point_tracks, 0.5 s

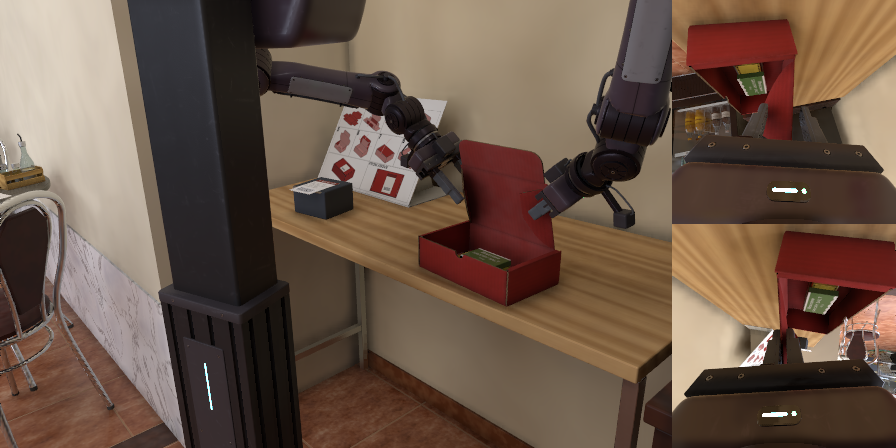R 365 -25 1024, -24 38 89, -78 47 -41, 7. L 265 -66 1156, 58 78 -23, 79 -46 41, 46. Base. Camera 481, -6 -94 -33
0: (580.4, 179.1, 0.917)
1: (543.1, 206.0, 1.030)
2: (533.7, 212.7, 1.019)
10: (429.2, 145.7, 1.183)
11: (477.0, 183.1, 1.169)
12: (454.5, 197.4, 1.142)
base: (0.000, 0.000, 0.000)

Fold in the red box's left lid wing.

0: (579.5, 180.5, 0.918)
1: (547.8, 203.9, 1.037)
2: (528.1, 218.0, 1.014)
10: (432.2, 149.5, 1.191)
11: (473.6, 189.8, 1.161)
12: (466.8, 194.1, 1.152)
